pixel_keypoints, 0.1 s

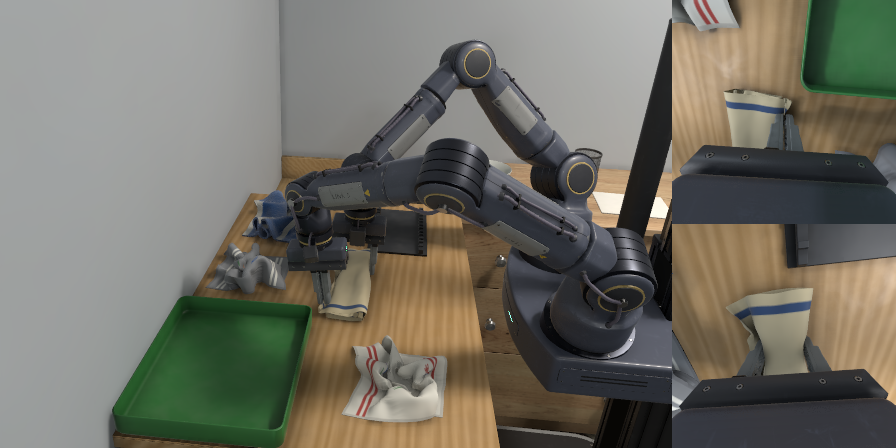R 48 95 1337, -2 89 46, 99 8 -11, 52. L -24 144 1206, 11 89 43, -98 4 17, 2. Base. Camera 706, 2 -89 -46

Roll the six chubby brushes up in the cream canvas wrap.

R523490500507561499536565500 L480527500481607500495606499 B500500500
